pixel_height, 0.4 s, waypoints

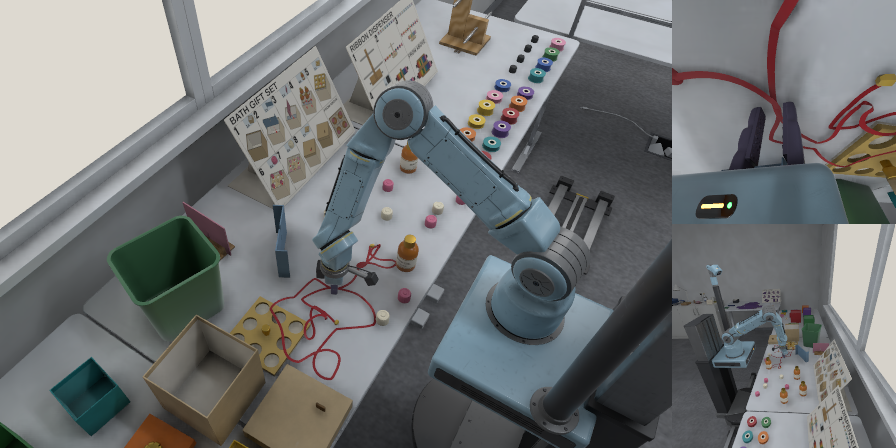R 2 1079 710, 0 100 0, -11 0 -99, 22. Base. Camera 1093, 0 76 65, 100 -1 0

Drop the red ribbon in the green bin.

R334288012500500500478
